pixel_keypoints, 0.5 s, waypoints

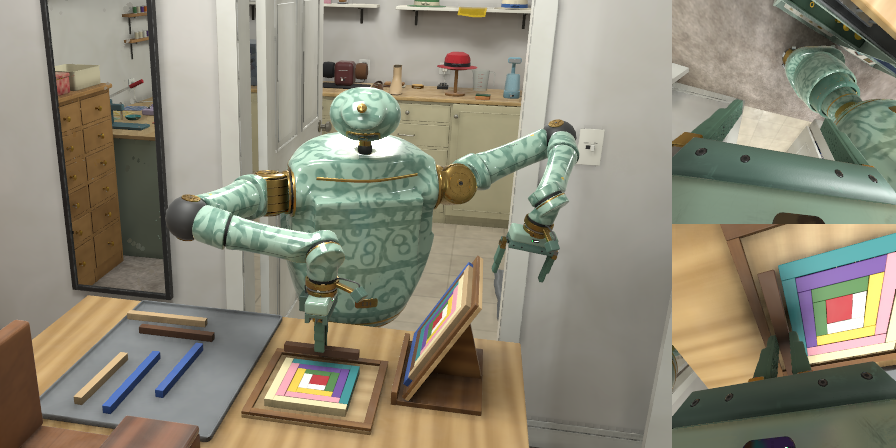R -32 253 1520, -3 94 34, -20 33 -92, 16. L 455 119 1783, -21 84 50, -98 -20 -7, 110. Base. Camera 806, 2 -94 -33

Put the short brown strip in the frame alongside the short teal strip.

R487608502488680499484689503 L697510500 B500500500
